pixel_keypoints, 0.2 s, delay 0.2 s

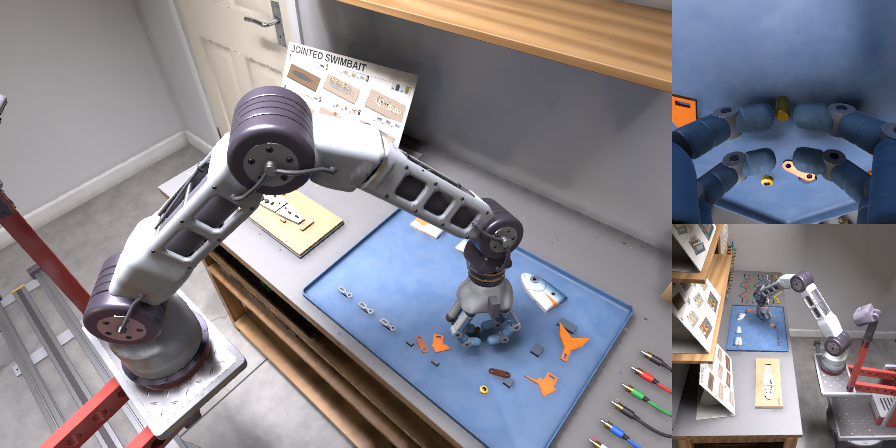R 276 217 851, 11 84 53, 99 -13 -1, 12, tips 18 -13 131, 18 14 130, -18 14 131, -18 -14 130. Base. Camera 806, -9 -69 -72

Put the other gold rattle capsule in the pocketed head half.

R647596500636669500649666500t500500500i500497501m500492500r500508500
